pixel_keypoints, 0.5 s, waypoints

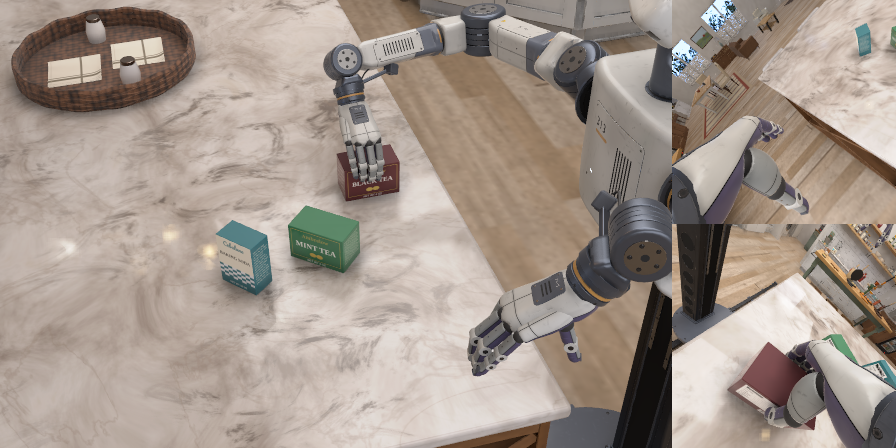R 69 -126 1901, 4 78 63, 31 58 -75, 67, tips 15 5 124, 21 88 125, 4 86 126, -12 85 122, -28 88 109. L 233 159 1098, 4 78 63, 100 0 -7, 96, tips 15 12 123, 21 -106 124, 4 -106 125, -13 -107 122, -28 -104 102. Camera 2072, -4 -78 -63

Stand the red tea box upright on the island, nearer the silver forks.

R530336498525395495536420502t502539494i499479498m500489498r500494499l500496500
